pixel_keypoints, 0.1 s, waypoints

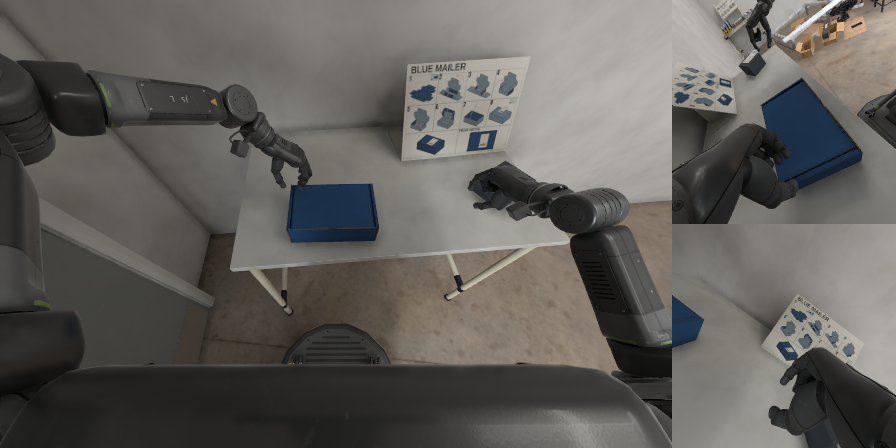R 363 -76 583, -14 23 96, -16 -96 21, 21, tips 15 20 124, 15 69 125, 6 43 74, -10 40 66, -21 39 59. L -121 -110 616, -10 60 79, -99 3 -14, 30, tips 14 -24 125, 21 -69 125, 4 -69 125, -13 -70 121, -28 -71 110. Base. Head 0 55. Camera 589, 0 -54 -84

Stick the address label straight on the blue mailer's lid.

R720451507668468519667450502t500504500i500498500m501500500r501500500l500500500 L452382500444439499465439501i500500501m500501500r500500500l500500500 B500500500 E499499
